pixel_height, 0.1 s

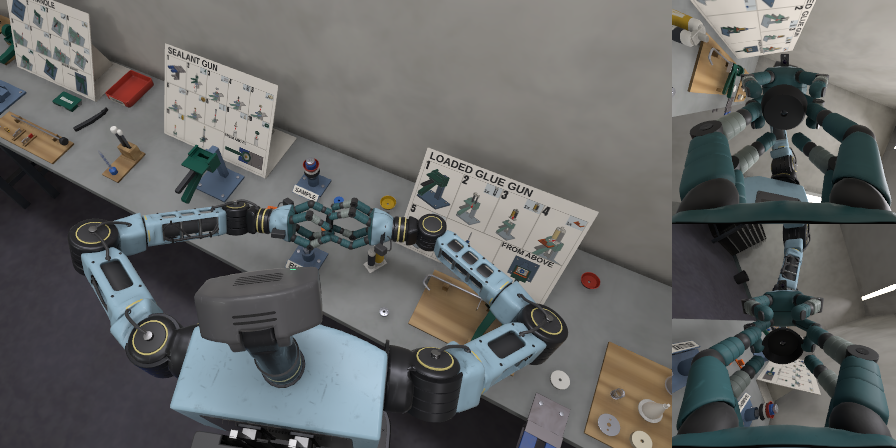R -44 930 560, -99 0 15, 5 -94 34, 47, tips 19 -31 131, 19 32 131, -19 32 131, -19 -31 131. L -63 925 545, 99 0 -14, 5 -94 34, 42, tips 19 29 131, 19 -29 131, -19 -17 129, -19 17 128. Base. Camera 1180, -4 86 51, 100 5 0

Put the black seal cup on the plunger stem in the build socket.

R346224248500500496499t500500500i500500500m500500500r500500500 L320226252500500504485t500491498i500513497m500500500r500500500 B500500500
